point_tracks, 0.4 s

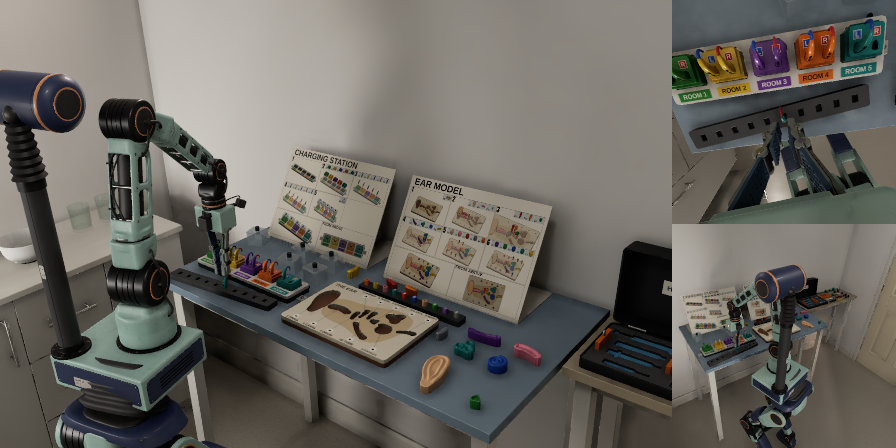R -313 118 1914, 5 92 40, 82 19 -55, 13. Base. Camera 935, -5 -92 -40
0: (216.1, 226.1, 1.866)
1: (216.8, 264.6, 1.923)
2: (225.6, 267.4, 1.905)
base: (0.000, 0.000, 0.000)

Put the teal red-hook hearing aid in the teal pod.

0: (216.5, 228.7, 1.869)
1: (216.5, 266.8, 1.927)
2: (226.6, 270.0, 1.906)
